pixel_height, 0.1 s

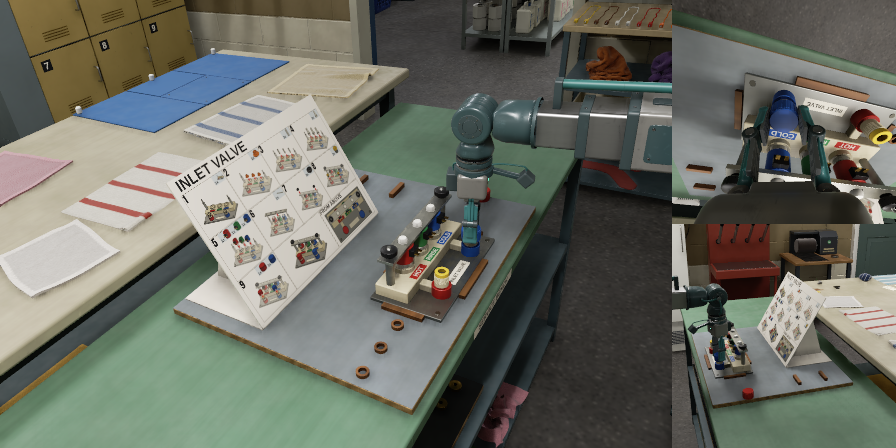R 203 631 923, 0 100 0, -28 0 -96, 35. Camera 709, -5 54 84, 100 9 0

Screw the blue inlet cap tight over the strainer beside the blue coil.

R470230075500500500489
